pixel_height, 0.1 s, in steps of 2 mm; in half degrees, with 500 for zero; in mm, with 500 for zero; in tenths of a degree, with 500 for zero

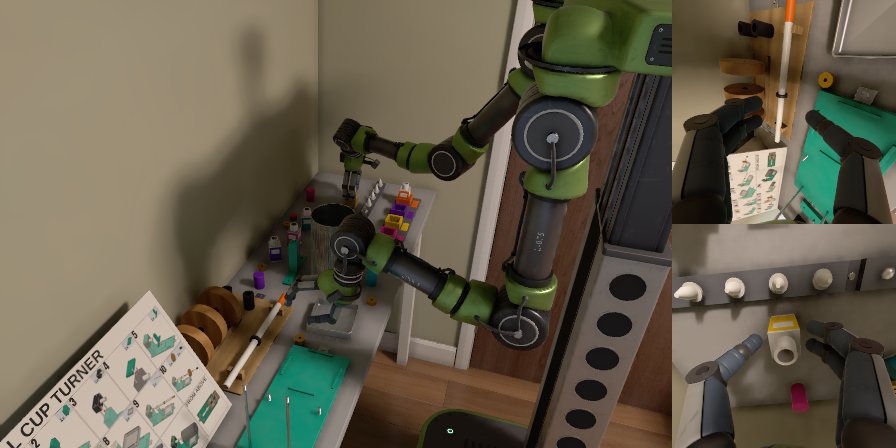R 69 903 1642, 0 100 -3, -31 -3 -95, 47, tips 0 -33 145, 12 32 147, -12 32 147. L -61 823 966, -68 71 21, 67 71 -21, 47, tips 0 33 145, 12 -31 147, -12 -31 147. Base. Camera 1751, 1 53 85, 100 -2 0

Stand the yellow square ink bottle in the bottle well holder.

R352191423501500500495t500504501i500496500m500496500 L301308464500500500501t500500500i500499500m500499500
